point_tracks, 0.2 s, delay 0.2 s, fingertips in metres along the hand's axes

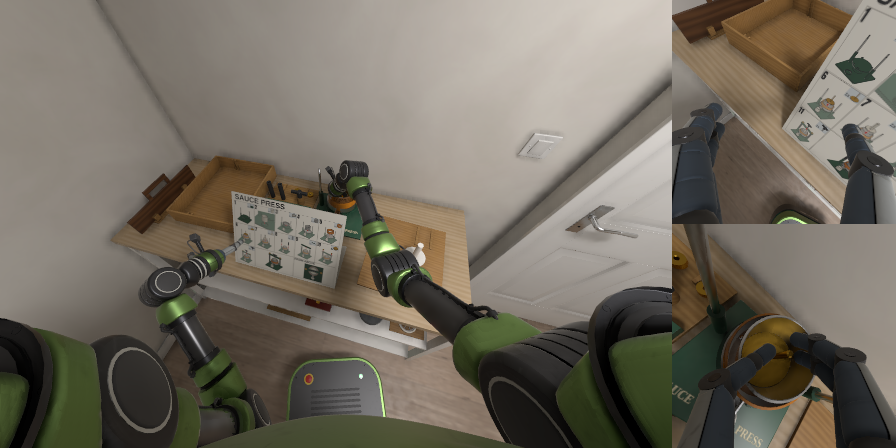R 22 -156 957, 9 -13 99, 79 -59 -15, 17, tips 0 -18 145, 12 15 146, -12 18 147. L -392 86 735, -29 -16 94, 92 -31 23, 126, tips 0 75 145, 12 -74 147, -12 -74 147. Base. Head -3 54. Camera 835, 0 -59 -81
0: (337.9, 185.7, 0.838)
1: (336.7, 189.1, 0.959)
2: (343.6, 183.8, 0.954)
3 thumb: (0.000, -0.018, 0.145)
4 index: (0.012, 0.015, 0.146)
5 middle: (-0.012, 0.018, 0.147)
10: (206.4, 260.9, 0.622)
11: (238.5, 242.0, 0.752)
12: (191.9, 256.9, 0.718)
13 thumb: (0.000, 0.075, 0.145)
14 index: (0.012, -0.074, 0.147)
15 middle: (-0.012, -0.074, 0.147)
base: (0.000, 0.000, 0.000)
head: (-0.047, 0.936)

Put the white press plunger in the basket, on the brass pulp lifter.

0: (338.1, 186.0, 0.817)
1: (336.8, 189.6, 0.938)
2: (344.0, 184.0, 0.932)
3 thumb: (0.000, -0.018, 0.146)
4 index: (0.012, 0.017, 0.147)
5 middle: (-0.012, 0.017, 0.147)
10: (206.4, 260.9, 0.622)
11: (238.5, 242.0, 0.752)
12: (191.9, 256.9, 0.719)
